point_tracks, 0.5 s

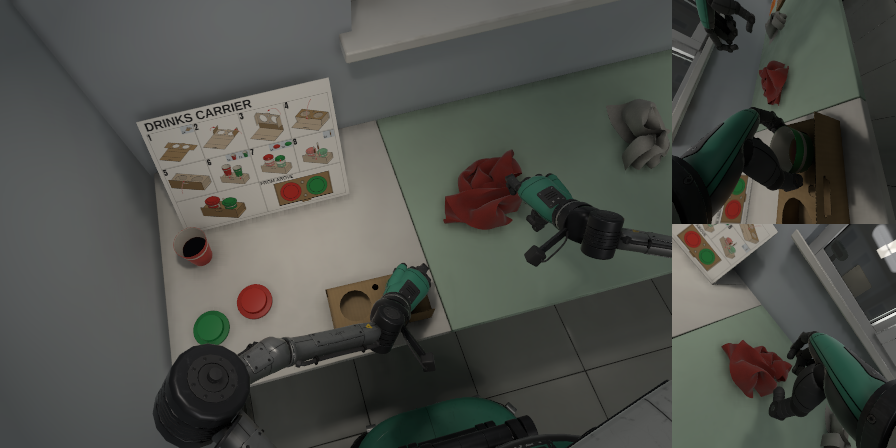R 379 -37 949, 9 15 99, -48 -86 17, 31, tips 16 15 107, 16 78 108, 6 43 74, -10 40 66, -21 39 60. L 142 142 982, -12 13 98, -72 67 -18, 73, tips 15 -2 124, 23 -89 125, 6 -89 126, -10 -43 56, -22 -42 50. Base. Camera 1035, -5 -42 -90
0: (539.9, 192.6, 0.831)
1: (526.1, 215.4, 0.945)
2: (512.7, 194.4, 0.953)
3: (0.016, 0.015, 0.107)
4: (0.016, 0.078, 0.108)
5: (0.006, 0.043, 0.074)
6: (-0.010, 0.040, 0.066)
7: (-0.021, 0.039, 0.060)
10: (418.8, 290.6, 0.864)
11: (386.6, 305.1, 0.974)
12: (416.7, 274.7, 0.990)
13: (0.015, -0.002, 0.124)
14: (0.023, -0.089, 0.125)
15: (0.006, -0.089, 0.126)
16: (-0.010, -0.043, 0.056)
17: (-0.022, -0.042, 0.050)
base: (0.000, 0.000, 0.000)

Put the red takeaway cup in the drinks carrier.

0: (540.1, 192.6, 0.831)
1: (526.2, 215.4, 0.945)
2: (512.8, 194.5, 0.953)
10: (418.8, 290.6, 0.864)
11: (384.0, 307.6, 0.973)
12: (419.1, 272.2, 0.992)
13: (0.015, 0.004, 0.124)
14: (0.023, -0.098, 0.125)
15: (0.006, -0.098, 0.126)
16: (-0.010, -0.041, 0.065)
17: (-0.021, -0.040, 0.058)
